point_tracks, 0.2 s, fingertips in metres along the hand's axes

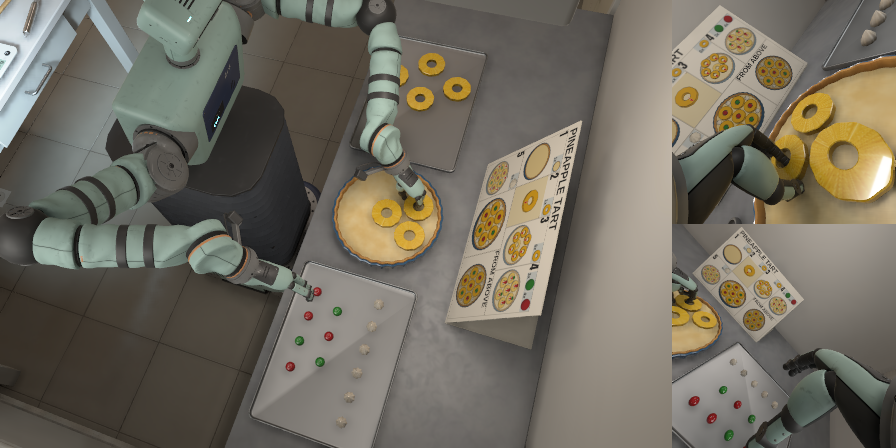R -96 118 1075, 9 39 92, 94 26 -20, 81, tips 13 -10 103, 20 89 104, 5 90 105. L 180 -56 1378, 9 38 92, -78 -55 31, 12, tips 13 -21 105, 13 -54 105, 6 -37 55. Base. Camera 1293, -9 -38 -92
0: (271.3, 265.6, 0.964)
1: (259.3, 278.4, 1.085)
2: (308.8, 293.4, 1.064)
3 thumb: (0.013, -0.010, 0.103)
4 index: (0.020, 0.089, 0.104)
5 middle: (0.005, 0.090, 0.105)
10: (411.2, 177.1, 1.267)
11: (404.3, 196.4, 1.382)
12: (415.1, 203.4, 1.373)
13 thumb: (0.013, -0.021, 0.105)
14 index: (0.013, -0.054, 0.105)
15 middle: (0.006, -0.037, 0.055)
base: (0.000, 0.000, 0.000)

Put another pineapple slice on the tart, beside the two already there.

0: (271.4, 265.7, 0.964)
1: (259.4, 278.5, 1.085)
2: (308.9, 293.4, 1.064)
5 middle: (0.006, 0.090, 0.105)
10: (411.5, 176.5, 1.264)
11: (403.4, 195.2, 1.380)
12: (416.2, 203.5, 1.368)
13 thumb: (0.013, -0.016, 0.105)
14 index: (0.013, -0.061, 0.105)
15 middle: (0.006, -0.037, 0.056)
